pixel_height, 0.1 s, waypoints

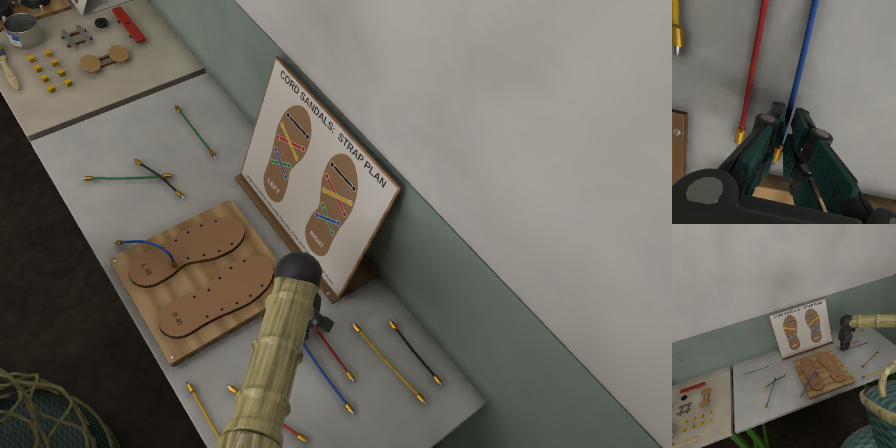R 12 1164 525, 1 100 0, -83 1 -55, 10. Base. Camera 1206, 7 82 57, 100 -8 0

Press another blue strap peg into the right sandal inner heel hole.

R292315122489509494490 B500500500
